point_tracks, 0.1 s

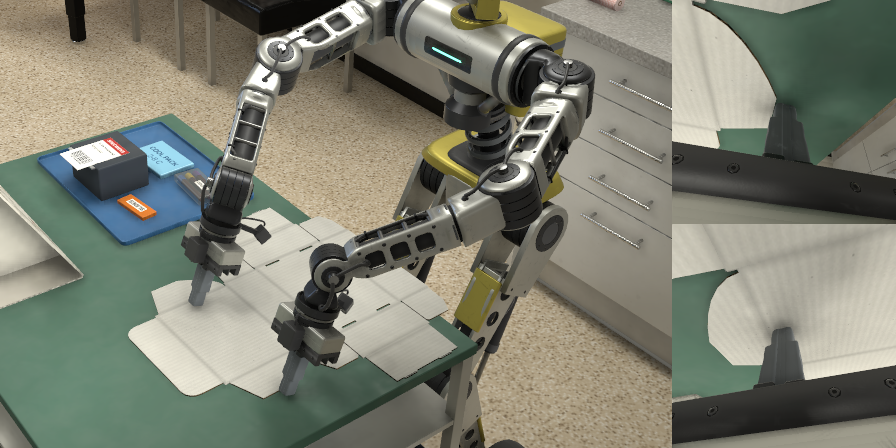R -239 127 1722, -32 89 32, 64 45 -62, 0. L -74 252 1554, -32 89 32, 64 45 -62, 0. Base. Camera 1093, 4 -83 -56
0: (215.8, 234.9, 1.683)
1: (192.9, 293.8, 1.728)
2: (199.3, 299.6, 1.716)
10: (311.6, 318.3, 1.516)
11: (291.5, 388.4, 1.548)
12: (283.7, 381.3, 1.560)
base: (0.000, 0.000, 0.000)

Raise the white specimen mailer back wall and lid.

0: (215.3, 238.7, 1.688)
1: (192.6, 297.3, 1.733)
2: (199.0, 303.1, 1.720)
10: (308.6, 317.5, 1.520)
11: (287.7, 386.7, 1.554)
12: (280.0, 379.5, 1.566)
